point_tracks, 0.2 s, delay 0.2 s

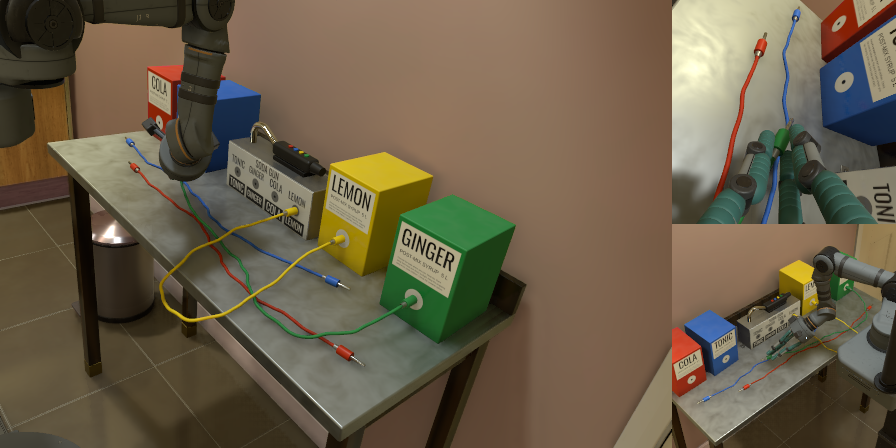R -359 -120 1253, -33 12 94, -6 -99 10, 19. Camera 605, 15 -87 -47
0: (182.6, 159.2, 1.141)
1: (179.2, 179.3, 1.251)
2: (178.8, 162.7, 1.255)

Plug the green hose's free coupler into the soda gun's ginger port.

0: (177.5, 138.2, 1.103)
1: (186.7, 161.5, 1.218)
2: (188.9, 148.8, 1.224)
